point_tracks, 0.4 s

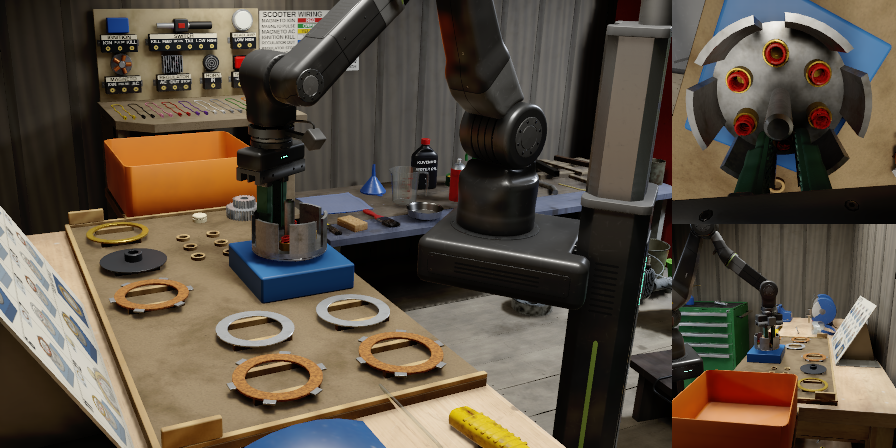R -100 -5 1186, -2 95 32, -57 25 -78, 19. Base. Camera 1357, 2 -95 -32
0: (270.5, 144.6, 1.147)
1: (278.7, 216.6, 1.201)
2: (263.0, 222.8, 1.171)
base: (0.000, 0.000, 0.000)

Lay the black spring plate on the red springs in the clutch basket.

0: (270.4, 112.8, 1.132)
1: (278.7, 187.1, 1.185)
2: (262.8, 192.6, 1.155)
